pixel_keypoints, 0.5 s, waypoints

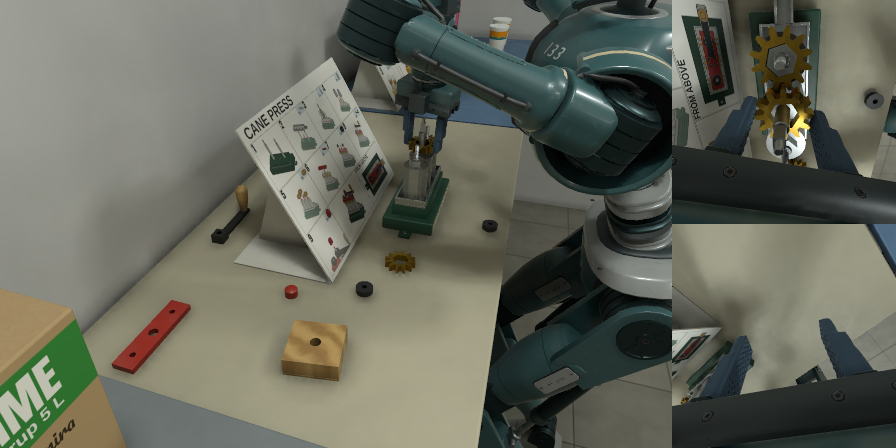R 229 -416 1212, 1 84 55, 77 -36 53, 68. L 170 -162 1009, 1 79 61, 82 35 -46, 53. Base. Camera 570, -2 -84 -55

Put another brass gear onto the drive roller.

R600154499 L588289511598384504570373501 B499500500
